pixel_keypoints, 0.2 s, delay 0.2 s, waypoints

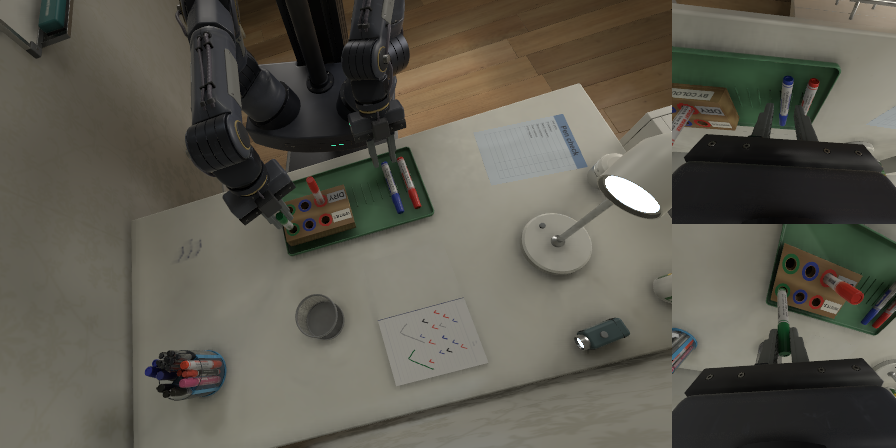R -106 -11 690, 27 46 84, 79 -61 8, 16. L 109 -149 807, 25 70 67, 96 -28 -7, 29. Base. Camera 774, -17 -35 -92

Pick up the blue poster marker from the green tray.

R418441502442495503450487501 L537330500557397500536406500 B500500500
